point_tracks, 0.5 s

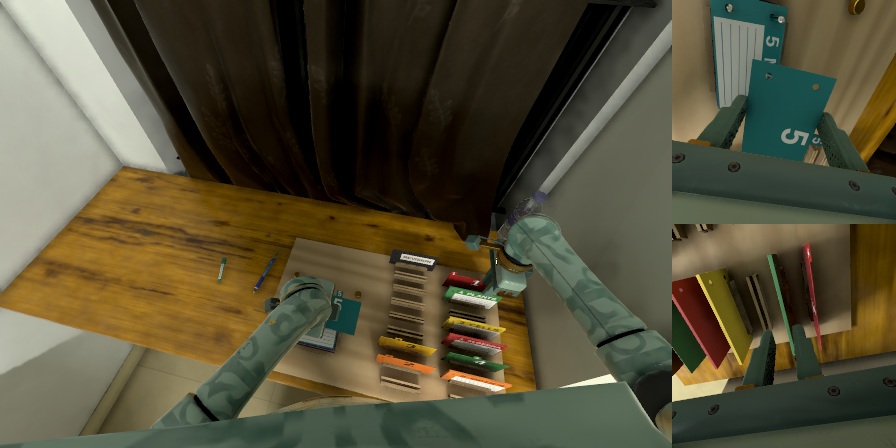R 365 150 714, -1 62 79, 23 -77 60, 20. L -27 201 700, 12 32 94, 25 -92 28, 75. Base. Camera 1540, 0 -60 -80
0: (510.8, 259.6, 0.619)
1: (487.8, 293.1, 0.702)
2: (486.6, 278.3, 0.726)
10: (313.8, 305.6, 0.587)
11: (328.7, 288.7, 0.713)
12: (317.9, 329.7, 0.686)
base: (0.000, 0.000, 0.000)

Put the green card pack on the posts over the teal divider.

0: (515.8, 262.0, 0.622)
1: (492.4, 294.3, 0.706)
2: (491.1, 279.3, 0.729)
10: (306.6, 299.8, 0.608)
11: (316.1, 300.6, 0.731)
12: (305.5, 338.7, 0.679)
